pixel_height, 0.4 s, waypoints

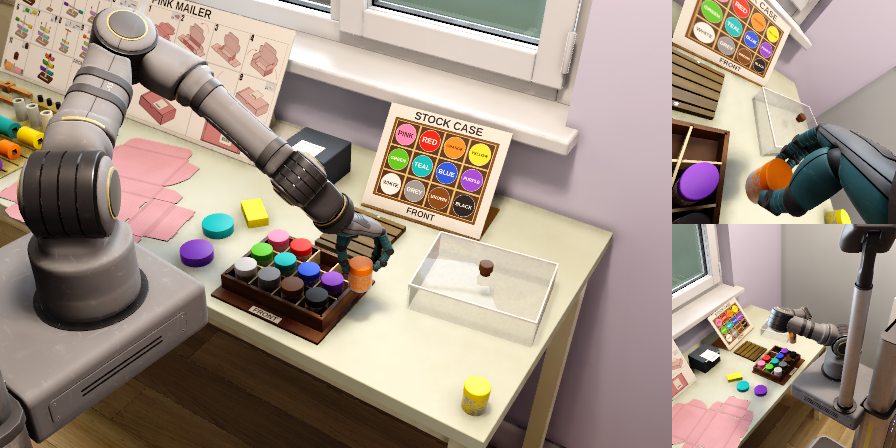R 57 776 975, 0 100 0, 95 0 32, 33, tips 13 14 104, 18 60 105, 3 60 105. Base. Camera 894, 1 58 81, 100 -2 0

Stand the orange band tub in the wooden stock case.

R330233105500504500485t501513498i500492498m501495499 B500500500
